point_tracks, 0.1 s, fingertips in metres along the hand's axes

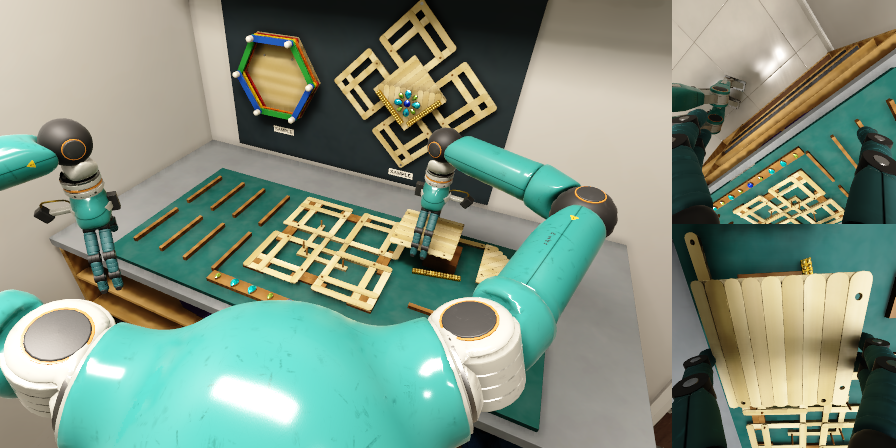R 223 23 993, -2 79 61, -43 55 -72, 126, tips 0 -82 142, 12 82 142, -12 82 142. L -422 59 776, -3 79 61, -37 -58 73, 126, tips 0 88 138, 12 -86 139, -12 -87 139. Base. Camera 1507, 2 -80 -60
0: (435.1, 190.6, 0.920)
1: (434.6, 216.2, 1.046)
2: (418.5, 250.2, 0.940)
3 thumb: (0.000, -0.082, 0.142)
4 index: (0.012, 0.082, 0.142)
5 middle: (-0.012, 0.082, 0.142)
10: (90.1, 202.2, 0.702)
11: (112.5, 231.4, 0.829)
12: (110.6, 280.5, 0.723)
13 thumb: (0.000, 0.088, 0.138)
14 index: (0.012, -0.086, 0.139)
15 middle: (-0.012, -0.087, 0.139)
base: (0.000, 0.000, 0.000)

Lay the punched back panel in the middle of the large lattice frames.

0: (410.3, 188.7, 0.926)
1: (412.9, 214.5, 1.052)
2: (394.4, 248.0, 0.946)
3 thumb: (0.000, -0.075, 0.144)
4 index: (0.012, 0.077, 0.144)
5 middle: (-0.012, 0.077, 0.144)
10: (89.9, 202.2, 0.702)
11: (112.4, 231.4, 0.829)
12: (110.5, 280.5, 0.723)
